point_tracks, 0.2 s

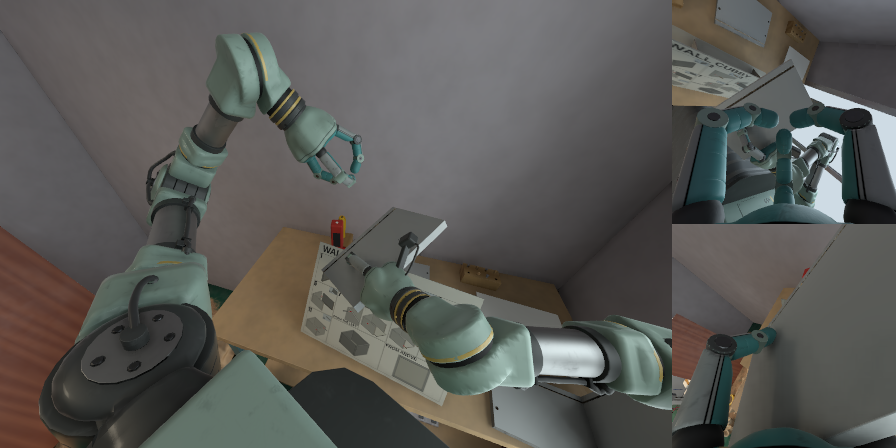R 43 89 464, -39 -20 90, 61 68 41, 7, tips 0 -18 146, 4 8 141, -5 7 143. L 31 -90 440, 66 55 50, 60 -80 9, 15, tips 0 16 133, 13 -7 132, -13 -8 133. Base. Head 39 39. Camera 1510, 0 -78 -63
0: (391.9, 293.6, 0.356)
1: (352.2, 261.8, 0.458)
2: (359.7, 269.7, 0.469)
3: (0.000, -0.018, 0.146)
4: (0.004, 0.008, 0.141)
5: (-0.005, 0.007, 0.143)
10: (306.5, 130.5, 0.380)
11: (356.2, 170.1, 0.441)
12: (345.7, 183.9, 0.438)
13: (0.000, 0.016, 0.133)
14: (0.013, -0.007, 0.132)
15: (-0.013, -0.008, 0.133)
base: (0.000, 0.000, 0.000)
head: (0.681, 0.674)

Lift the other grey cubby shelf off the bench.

0: (391.9, 293.6, 0.355)
1: (346.5, 255.7, 0.449)
2: (365.0, 274.9, 0.477)
3: (0.000, 0.020, 0.119)
4: (-0.030, -0.019, 0.086)
5: (0.031, -0.019, 0.095)
10: (306.4, 130.4, 0.379)
11: (356.1, 170.1, 0.441)
12: (345.6, 183.9, 0.438)
13: (0.000, 0.015, 0.132)
14: (0.013, -0.007, 0.133)
base: (0.006, -0.003, -0.128)
